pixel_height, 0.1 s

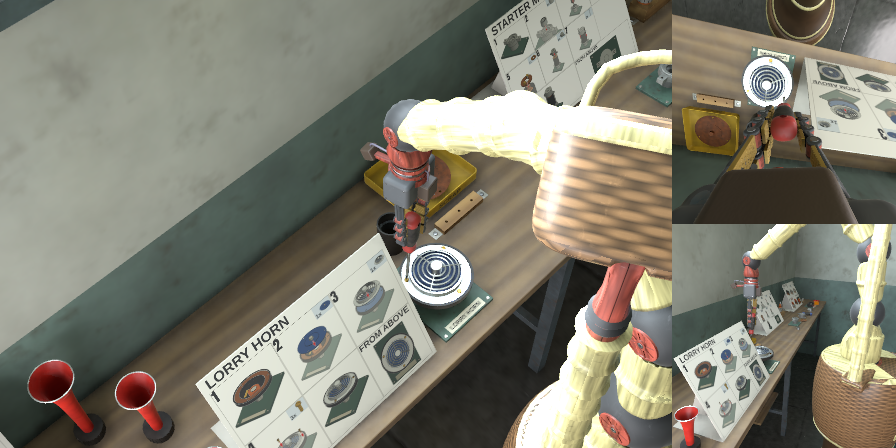R 38 1300 900, -1 100 -2, -56 -2 -83, 30. Base. Camera 1552, -6 82 58, 100 7 0

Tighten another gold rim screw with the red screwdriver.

R408227255501457502470 B500500500
